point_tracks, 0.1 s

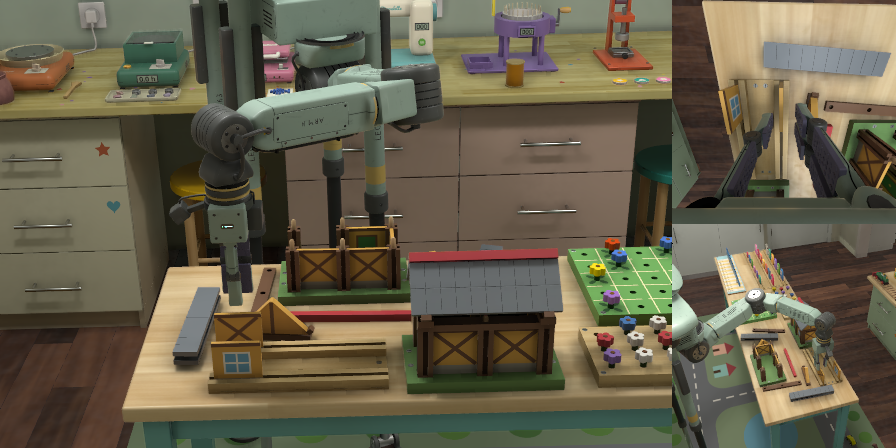R -148 95 1532, 4 91 42, -1 -42 91, 28. Base. Camera 831, -3 -91 -41
0: (228.9, 213.3, 1.482)
1: (234.0, 294.4, 1.511)
2: (236.6, 279.0, 1.554)
base: (0.000, 0.000, 0.000)

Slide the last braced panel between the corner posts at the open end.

0: (229.0, 220.1, 1.484)
1: (233.9, 301.3, 1.512)
2: (236.5, 285.9, 1.556)
